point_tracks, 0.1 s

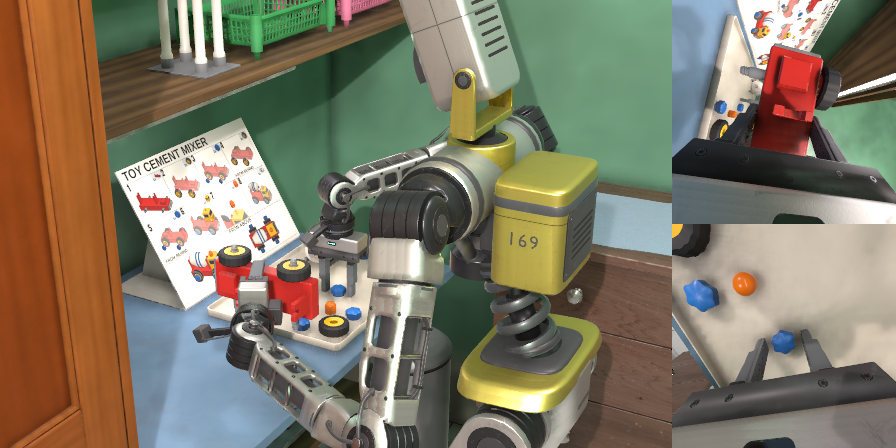R 5 129 2018, 1 92 38, -89 -17 43, 47. L -133 109 1733, 1 -38 92, -1 -92 -38, 70. Base. Camera 913, -1 -92 -38
0: (336.5, 232.3, 1.972)
1: (352.1, 290.3, 2.004)
2: (322.8, 283.9, 2.033)
10: (252.5, 318.5, 1.622)
11: (257.4, 262.4, 1.716)
12: (259.4, 309.0, 1.750)
base: (0.000, 0.000, 0.000)

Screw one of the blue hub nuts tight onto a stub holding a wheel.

0: (336.6, 232.3, 1.972)
1: (343.3, 288.3, 2.012)
2: (331.6, 285.7, 2.024)
10: (252.6, 318.3, 1.622)
11: (257.5, 264.8, 1.717)
12: (259.3, 306.2, 1.748)
